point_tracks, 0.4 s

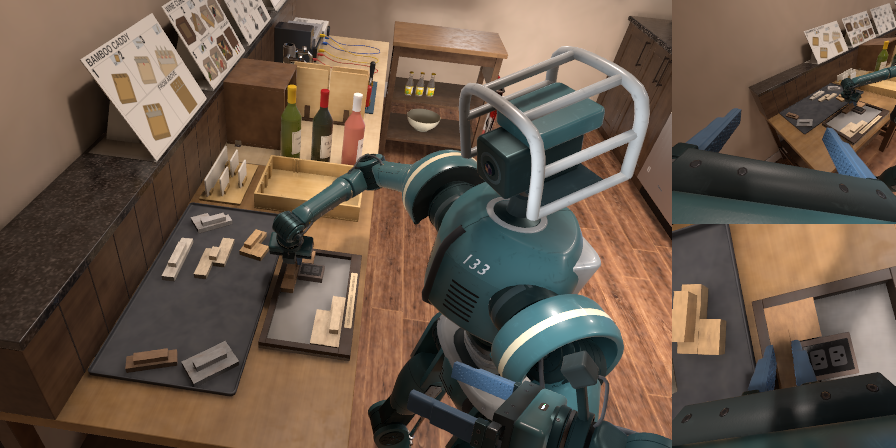R -118 100 1385, -1 45 89, 99 13 -5, 22. L 123 187 568, -80 -22 56, 58 -2 81, 110. Base. Camera 982, 8 -79 -61
0: (289.9, 240.8, 1.277)
1: (285.6, 257.6, 1.386)
2: (300.2, 259.6, 1.383)
10: (551.2, 433.6, 0.500)
11: (463.1, 370.7, 0.620)
12: (416.7, 404.1, 0.515)
base: (0.000, 0.000, 0.000)

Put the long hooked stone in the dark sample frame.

0: (289.8, 240.8, 1.277)
1: (282.9, 257.2, 1.386)
2: (302.9, 259.9, 1.383)
10: (551.3, 433.8, 0.500)
11: (463.2, 370.8, 0.620)
12: (416.8, 404.2, 0.515)
